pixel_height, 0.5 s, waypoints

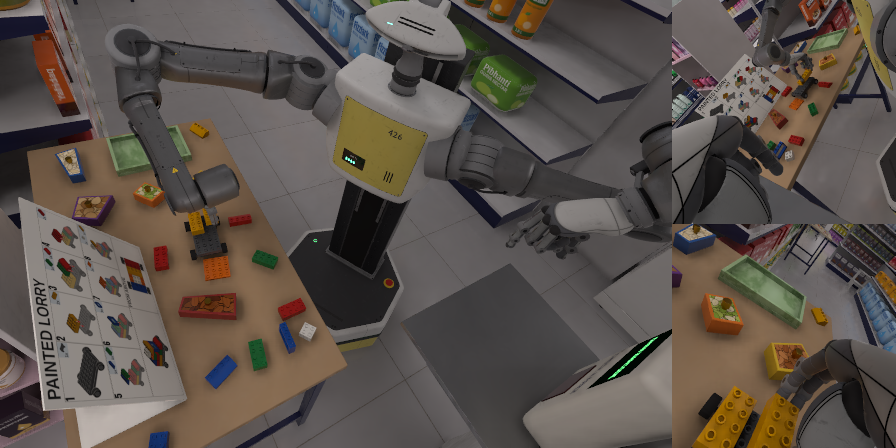R -214 784 632, 0 100 0, -38 0 92, 57, tips 13 14 134, 26 88 135, 7 88 135, -11 47 60. L 464 489 389, 1 100 0, 100 -1 -9, 55, tips 11 -2 134, 16 -100 136, 7 -47 80, -11 -44 71. Base. Camera 867, 13 77 62, 99 -16 0

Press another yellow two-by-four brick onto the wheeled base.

R208213073500500500485t503537491i498482497m500480495r500499500 L537245378500500500499t500499500m500500500r500500499 B500500500
